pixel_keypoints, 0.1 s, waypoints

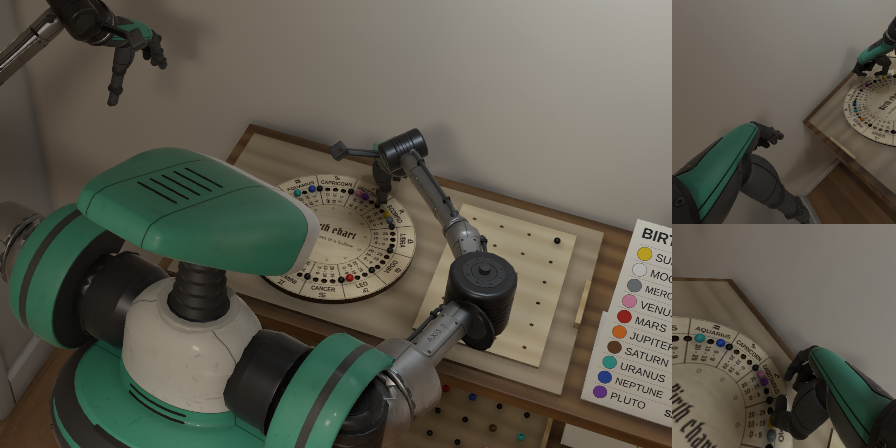R 79 -60 1961, -7 69 72, 0 -72 69, 11, tips 17 28 107, 17 66 108, 7 44 74, -10 40 66, -22 39 59. L -320 -232 1769, -6 69 72, -53 59 -61, 96, tips 15 12 123, 21 -106 124, 4 -106 125, -13 -107 122, -28 -104 102. Base. Camera 1414, 5 -69 -72

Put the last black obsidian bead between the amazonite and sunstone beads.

R582385496574467497575451495t500500500i500500500m500499499r500499499l500501499 L295192500278312500323257500 B500500500
